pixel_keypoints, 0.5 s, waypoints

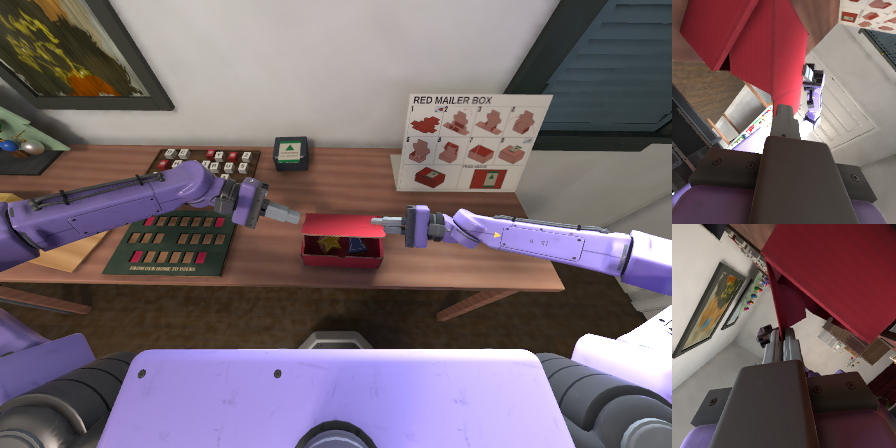R 102 1 571, -96 -4 27, 3 97 26, 6. L -96 -16 513, 91 31 28, 40 -84 -37, 0. Base. Head 0 58. Camera 1362, 0 -53 -85

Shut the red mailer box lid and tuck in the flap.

R589502503539494503539505500 L419499483475510473472523489 B500500500 E499500
